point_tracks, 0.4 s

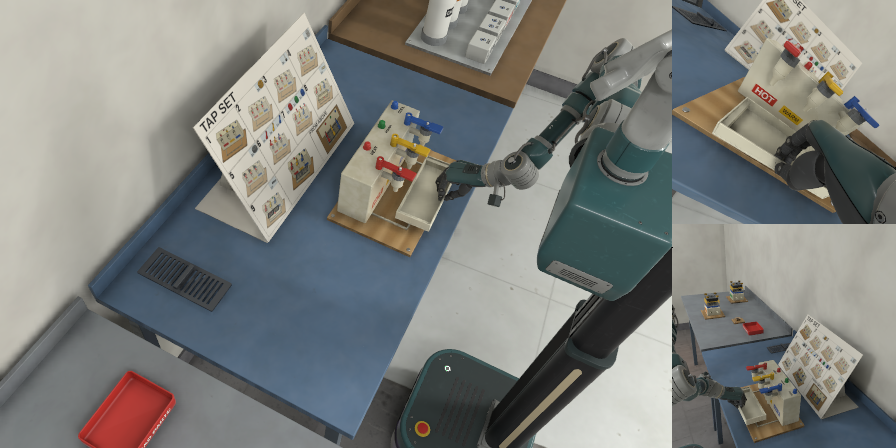R 288 -74 1553, -27 50 83, -85 -52 4, 0, tips 15 42 124, 24 52 126, 6 53 125, -10 43 56, -22 42 51. Base. Camera 2042, 7 -59 -80
0: (464.7, 168.8, 1.454)
1: (447.5, 196.9, 1.553)
2: (441.0, 192.9, 1.554)
3: (0.015, 0.042, 0.124)
4: (0.024, 0.052, 0.126)
5: (0.006, 0.053, 0.125)
6: (-0.010, 0.043, 0.056)
7: (-0.022, 0.042, 0.051)
base: (0.000, 0.000, 0.000)

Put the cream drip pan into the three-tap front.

0: (447.6, 164.4, 1.469)
1: (431.7, 192.4, 1.568)
2: (425.3, 188.4, 1.569)
3: (0.023, 0.088, 0.091)
4: (0.016, 0.025, 0.110)
5: (0.004, 0.028, 0.108)
6: (-0.011, 0.042, 0.056)
